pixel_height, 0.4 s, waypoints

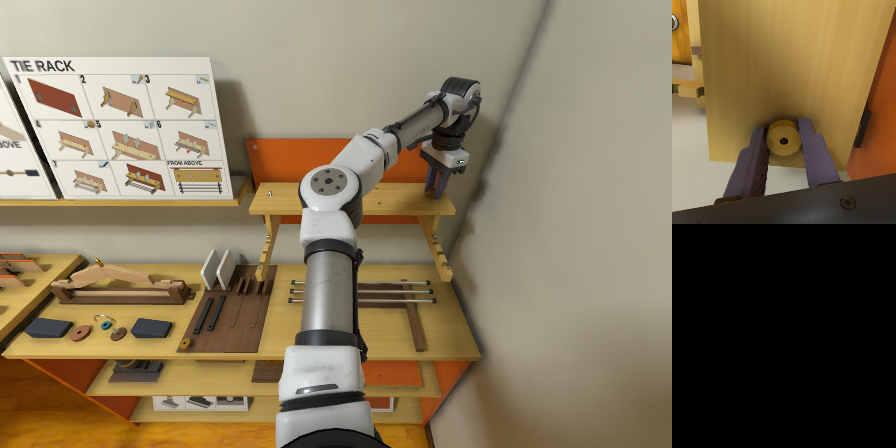R 250 359 577, 1 100 1, -32 -1 95, 27. Base. Head 0 39. Camera 731, 0 63 78, 100 0 0

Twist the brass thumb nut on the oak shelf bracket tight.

R432190373500533501511 B500500500
